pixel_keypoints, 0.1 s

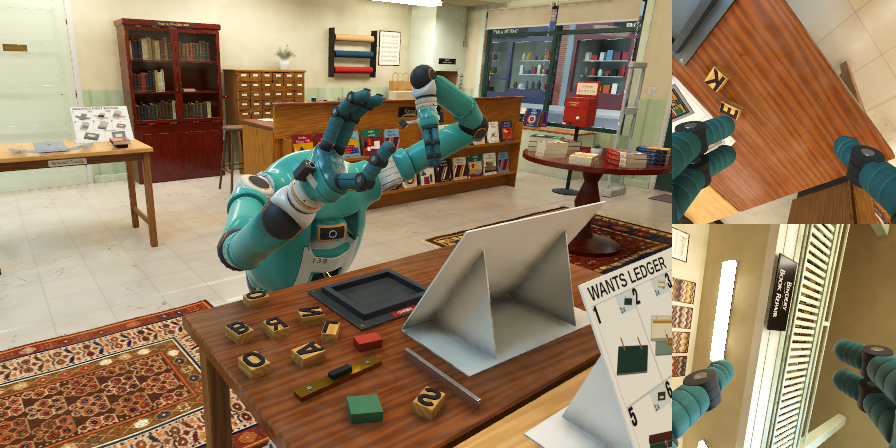R 52 -130 651, 58 -51 -63, -22 -85 49, 70, tips 0 -45 146, 12 43 147, -12 43 147. L 275 -179 1402, 13 99 5, 15 -7 99, 70, tips 0 44 146, 12 -42 147, -12 -42 147. Base. Camera 529, 2 -95 -30

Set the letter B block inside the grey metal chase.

R477437512543423524544354545t500500500i500500500m500500500 L590341508597406508594403504t500499500i500500500m500500500
